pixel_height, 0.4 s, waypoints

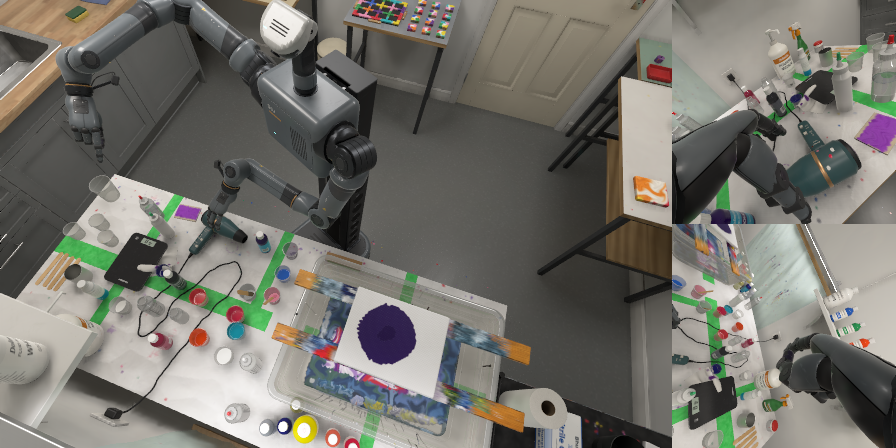R -700 828 688, -31 93 -21, 34 -10 -94, 0, tips 36 77 94, 30 110 121, 6 40 65, -13 37 59. L -433 1208 672, -15 99 8, 51 1 86, 96, tips 17 13 122, 29 -102 125, 6 -107 125, -18 -107 121. Base. Camera 1365, 1 89 46, 100 -1 0

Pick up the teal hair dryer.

R094143537t500500501i500500500m500500500r500500500 L220214124501501500500t500500501i500496499m500500500r500500500 B500500500
